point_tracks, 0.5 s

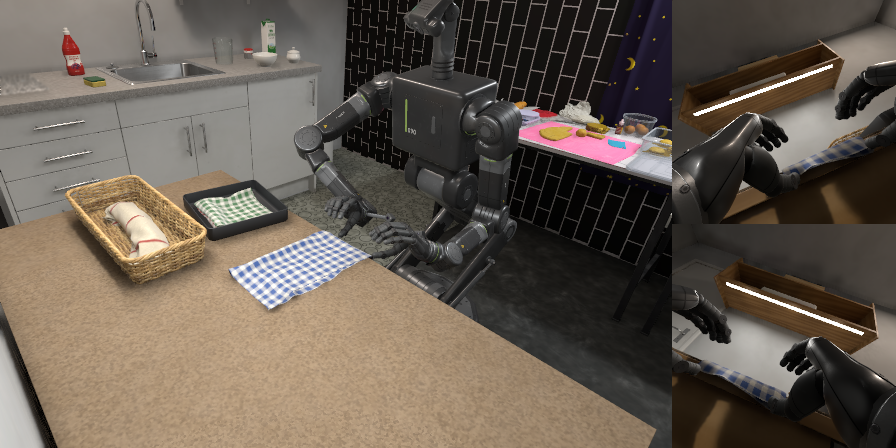R 13 1 1181, -40 60 -70, -10 -78 -61, 49, tips 15 15 124, 21 79 125, 4 79 125, -13 80 121, -28 82 109. L 103 53 1100, -94 27 -20, 11 80 59, 50, tips 15 -14 124, 21 -79 125, 4 -79 125, -13 -79 122, -27 -82 109. Base. Camera 603, 4 -87 -50
0: (355.5, 199.1, 1.265)
1: (340.8, 233.3, 1.202)
2: (338.4, 213.5, 1.160)
3: (0.015, 0.015, 0.124)
4: (0.021, 0.079, 0.125)
5: (0.004, 0.079, 0.125)
6: (-0.013, 0.080, 0.121)
7: (-0.028, 0.082, 0.109)
10: (417.6, 230.8, 1.125)
11: (376.0, 254.2, 1.121)
12: (374.5, 233.0, 1.080)
13: (0.015, -0.014, 0.124)
14: (0.021, -0.079, 0.125)
15: (0.004, -0.079, 0.125)
16: (-0.013, -0.079, 0.122)
17: (-0.027, -0.082, 0.109)
base: (0.000, 0.000, 0.000)

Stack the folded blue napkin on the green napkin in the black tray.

0: (349.9, 209.9, 1.271)
1: (334.8, 243.2, 1.203)
2: (333.2, 223.0, 1.163)
6: (-0.013, 0.079, 0.121)
7: (-0.028, 0.081, 0.109)
10: (411.5, 241.7, 1.128)
11: (369.5, 264.1, 1.121)
12: (368.8, 242.8, 1.081)
13: (0.015, -0.015, 0.124)
17: (-0.027, -0.081, 0.109)
